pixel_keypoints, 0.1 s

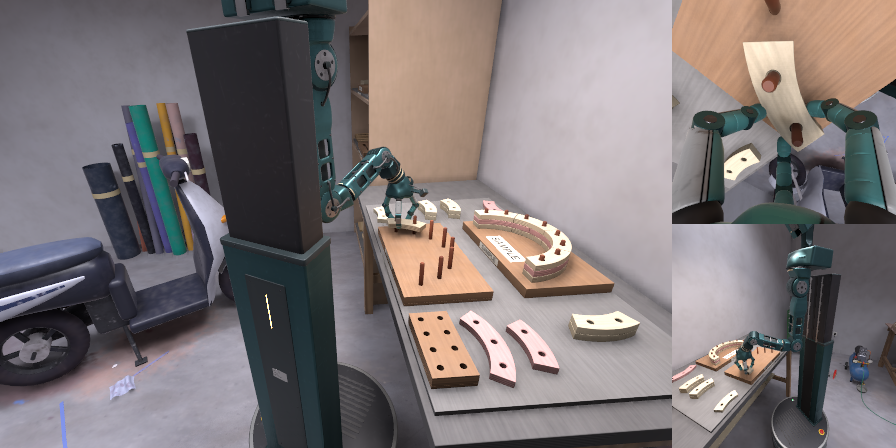R 223 -15 1143, 9 89 44, -95 20 -22, 50, tips 0 -31 151, 33 19 152, -26 15 151. Base. Camera 573, -5 -90 -43

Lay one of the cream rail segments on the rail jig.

R562451506569496505555501508t501506498i480487492m511503498 B500500500
